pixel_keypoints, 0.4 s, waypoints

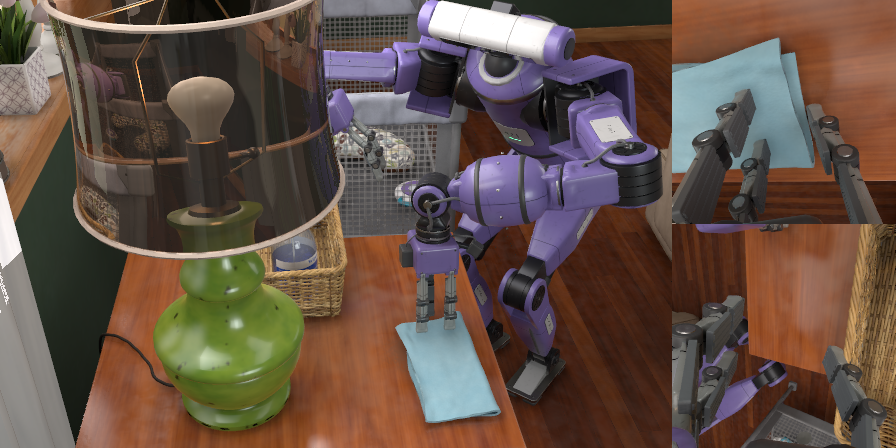R 43 -98 1591, 46 80 39, -87 33 36, 80. L 186 173 1560, 4 91 42, -12 -41 90, 44. Camera 1652, -2 -84 -54

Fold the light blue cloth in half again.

R492347500 L595556503590625504597652504
